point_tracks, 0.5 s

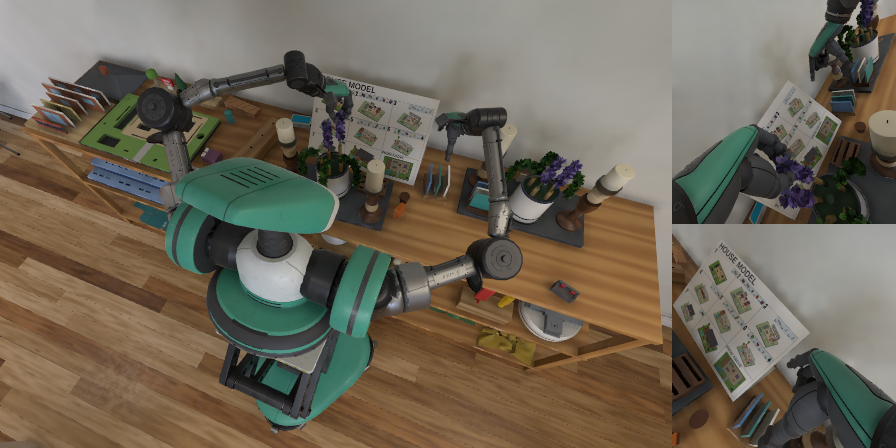R 324 -245 1029, -8 49 87, -5 -87 49, 72, tips 15 -12 123, 15 106 124, 6 43 75, -10 40 66, -21 39 60. L 6 -302 971, 3 49 87, -78 56 -28, 15, tips 16 -38 125, 22 -69 127, 3 -66 126, -10 -40 66, -22 -39 59. Base. Camera 1815, -2 -49 -87
0: (458.8, 110.5, 0.925)
1: (446.2, 153.3, 1.007)
2: (440.0, 130.1, 1.051)
3: (0.015, -0.012, 0.123)
4: (0.015, 0.106, 0.124)
5: (0.006, 0.043, 0.075)
6: (-0.010, 0.040, 0.066)
7: (-0.021, 0.039, 0.060)
10: (336.0, 80.2, 0.866)
11: (332.4, 119.1, 0.966)
12: (342.1, 113.3, 0.976)
13: (0.016, -0.038, 0.125)
14: (0.022, -0.069, 0.127)
15: (0.003, -0.066, 0.126)
16: (-0.010, -0.040, 0.066)
17: (-0.022, -0.039, 0.059)
base: (0.000, 0.000, 0.000)

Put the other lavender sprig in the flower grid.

0: (458.7, 110.5, 0.925)
1: (446.2, 153.2, 1.007)
2: (440.0, 130.1, 1.051)
5: (0.007, 0.044, 0.075)
6: (-0.010, 0.041, 0.065)
7: (-0.022, 0.040, 0.059)
10: (335.9, 84.0, 0.875)
11: (334.5, 121.0, 0.977)
12: (340.0, 117.6, 0.982)
13: (0.016, -0.043, 0.123)
14: (0.022, -0.067, 0.126)
15: (0.003, -0.064, 0.125)
16: (-0.010, -0.041, 0.066)
17: (-0.021, -0.039, 0.059)
